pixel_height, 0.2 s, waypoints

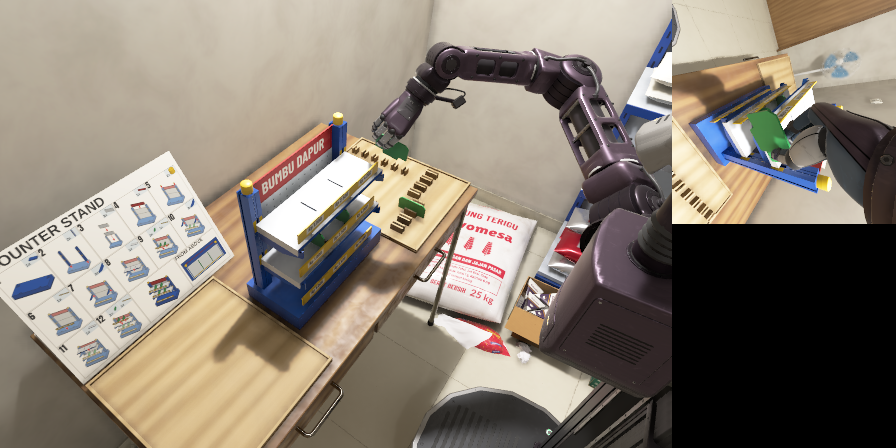R 110 569 801, -40 86 32, -47 11 -88, 0, tips 13 32 104, 18 44 106, 4 44 105, -11 41 102, -23 40 92. Base. Camera 873, 0 72 70, 100 0 0

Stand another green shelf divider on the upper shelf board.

R366134336506499504501t500507498i499495498m500500500r501498499l500500500
